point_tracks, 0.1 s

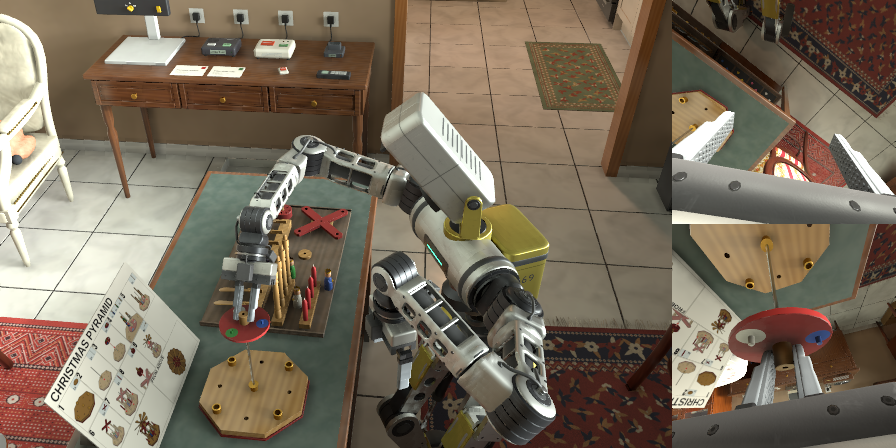R -201 199 1454, -12 99 -5, 98 11 -17, 21. L 101 250 1241, 2 80 60, 32 57 -76, 110. Base. Camera 2097, -2 -80 -60
0: (249.9, 259.6, 1.460)
1: (234.1, 313.0, 1.458)
2: (251.9, 315.5, 1.451)
10: (391.3, 310.8, 1.169)
11: (402.9, 383.3, 1.192)
12: (376.5, 333.1, 1.291)
base: (0.000, 0.000, 0.000)

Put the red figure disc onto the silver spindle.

0: (250.2, 262.4, 1.465)
1: (239.0, 316.3, 1.461)
2: (247.7, 317.5, 1.457)
10: (391.4, 310.9, 1.169)
11: (402.9, 383.4, 1.192)
12: (376.5, 333.2, 1.291)
